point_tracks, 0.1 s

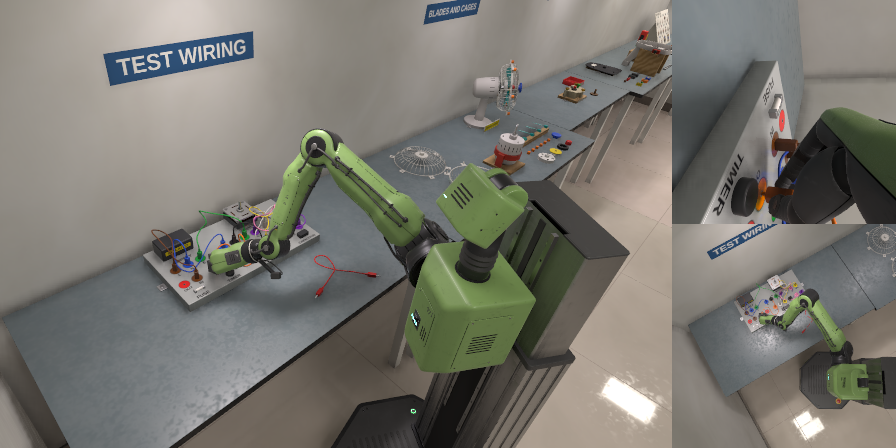R -345 116 1291, -53 9 84, -81 25 -53, 0, tips 15 37 123, 16 57 125, 7 45 62, -11 43 56. Base. Camera 957, 9 -79 -61
0: (228.7, 262.7, 1.190)
1: (218.4, 262.4, 1.297)
2: (211.8, 264.5, 1.286)
3: (0.015, 0.037, 0.123)
4: (0.016, 0.057, 0.125)
5: (0.007, 0.045, 0.062)
6: (-0.011, 0.043, 0.056)
base: (0.000, 0.000, 0.000)

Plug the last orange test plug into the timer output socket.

0: (228.9, 264.9, 1.197)
1: (219.0, 264.8, 1.304)
2: (212.4, 266.8, 1.294)
3: (0.019, 0.061, 0.113)
4: (0.022, 0.030, 0.112)
6: (-0.011, 0.044, 0.055)
